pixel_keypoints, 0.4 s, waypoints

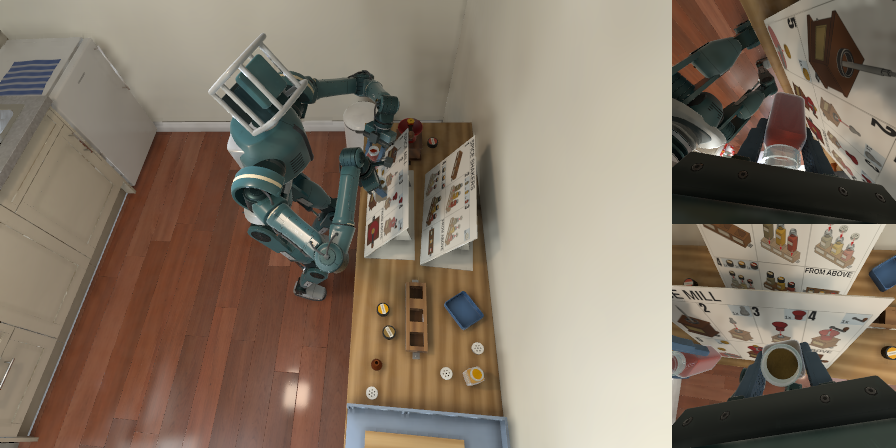R 152 -123 1299, 50 35 79, 22 84 -50, 45. L 140 -251 1435, -18 73 66, 77 52 -37, 45. Base. Camera 2192, -10 -48 -87

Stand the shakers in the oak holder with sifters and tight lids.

R528421500541436498546454502 L544356500542404501530394498 B507431481
